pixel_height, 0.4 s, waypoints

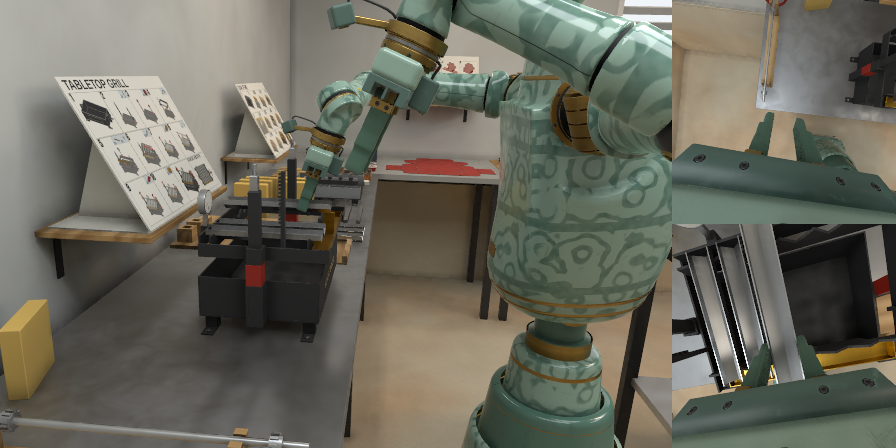R -57 257 1089, -31 95 3, 10 0 100, 36. L 29 96 622, -39 92 2, 20 7 98, 28. Base. Camera 484, 1 27 96, 100 -3 0

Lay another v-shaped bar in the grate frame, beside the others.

R301217195501500500465 L359160389500501500500 B500500500
